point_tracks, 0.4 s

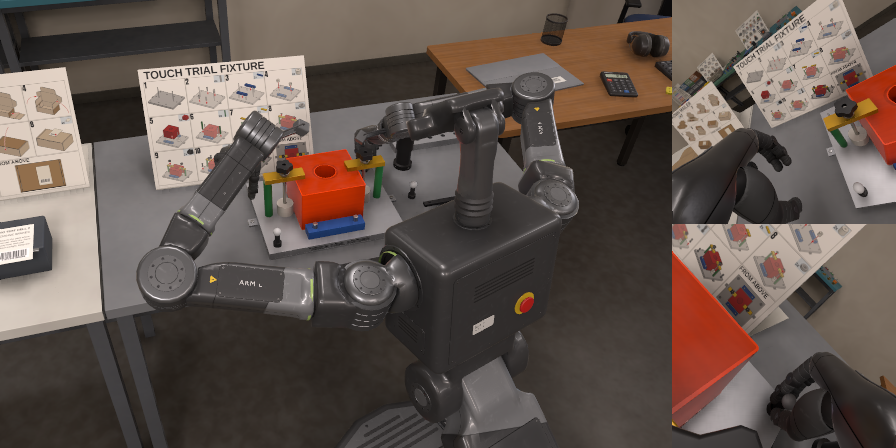R 76 -162 1739, -6 72 69, -53 -61 59, 3, tips 15 36 125, 25 52 126, 6 55 126, -10 43 56, -22 42 51. L -191 -80 1385, -4 74 67, 54 58 -61, 40, tips 14 -19 124, 24 -74 125, 7 -75 125, -10 -40 66, -21 -39 60. Base. Camera 1084, 4 -74 -67
0: (367.8, 124.4, 1.656)
1: (366.1, 164.1, 1.733)
2: (361.2, 159.3, 1.746)
3: (0.015, 0.036, 0.125)
4: (0.025, 0.052, 0.126)
5: (0.006, 0.055, 0.126)
6: (-0.010, 0.043, 0.056)
7: (-0.022, 0.042, 0.051)
10: (241.2, 137.9, 1.304)
11: (251.1, 192.8, 1.367)
12: (238.0, 177.3, 1.403)
13: (0.014, -0.019, 0.124)
14: (0.024, -0.074, 0.125)
15: (0.007, -0.075, 0.125)
16: (-0.010, -0.040, 0.066)
17: (-0.021, -0.039, 0.060)
base: (0.000, 0.000, 0.000)

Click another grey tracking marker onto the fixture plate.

0: (367.7, 123.9, 1.655)
1: (366.7, 164.4, 1.730)
2: (360.5, 158.3, 1.747)
3: (0.015, 0.033, 0.124)
4: (0.025, 0.056, 0.125)
5: (0.006, 0.058, 0.125)
6: (-0.011, 0.043, 0.056)
7: (-0.021, 0.041, 0.051)
10: (272.3, 128.3, 1.334)
11: (279.7, 183.0, 1.395)
12: (267.9, 167.6, 1.433)
14: (0.024, -0.073, 0.125)
17: (-0.021, -0.039, 0.059)
